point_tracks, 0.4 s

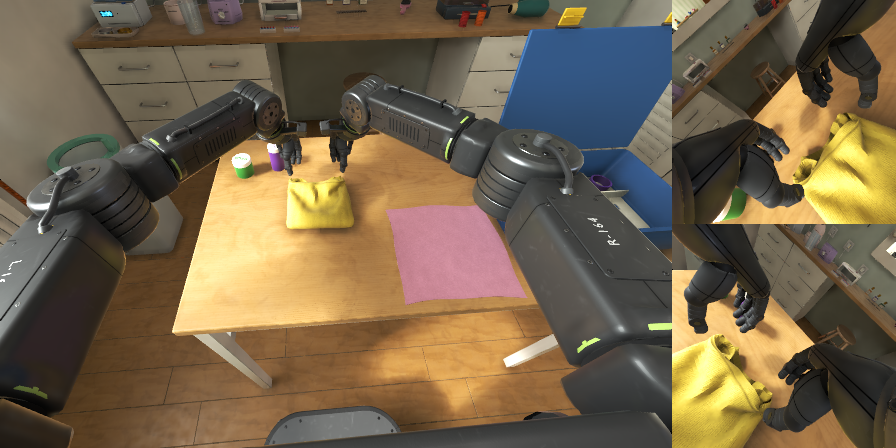R 7 -152 696, -3 75 66, -31 -63 71, 40, tips 13 13 104, 18 65 105, 3 66 105, -11 66 102, -23 68 91. L -105 -144 690, 5 75 66, -17 66 -74, 40, tips 12 -13 104, 18 -66 105, 3 -65 105, -11 -66 102, -23 -68 92. Base. Camera 540, 0 -62 -79
0: (340.2, 112.8, 0.617)
1: (341.9, 167.6, 0.674)
2: (334.2, 156.1, 0.717)
3: (0.013, 0.013, 0.104)
4: (0.018, 0.065, 0.105)
5: (0.003, 0.066, 0.105)
6: (-0.011, 0.066, 0.102)
7: (-0.023, 0.068, 0.091)
10: (283.9, 115.6, 0.611)
11: (288.9, 170.8, 0.668)
12: (295.7, 158.6, 0.712)
13: (0.012, -0.013, 0.104)
14: (0.018, -0.066, 0.105)
15: (0.003, -0.065, 0.105)
16: (-0.011, -0.066, 0.102)
17: (-0.023, -0.068, 0.092)
base: (0.000, 0.000, 0.000)

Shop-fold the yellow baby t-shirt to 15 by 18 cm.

0: (339.0, 114.2, 0.622)
1: (341.3, 169.2, 0.675)
2: (332.6, 157.4, 0.721)
3: (0.013, 0.011, 0.104)
4: (0.018, 0.067, 0.105)
5: (0.003, 0.068, 0.105)
6: (-0.011, 0.067, 0.102)
7: (-0.023, 0.070, 0.091)
10: (284.6, 116.3, 0.614)
11: (289.3, 171.8, 0.668)
12: (296.9, 159.1, 0.715)
13: (0.012, -0.011, 0.104)
14: (0.018, -0.067, 0.105)
15: (0.003, -0.068, 0.105)
16: (-0.011, -0.067, 0.102)
17: (-0.023, -0.069, 0.092)
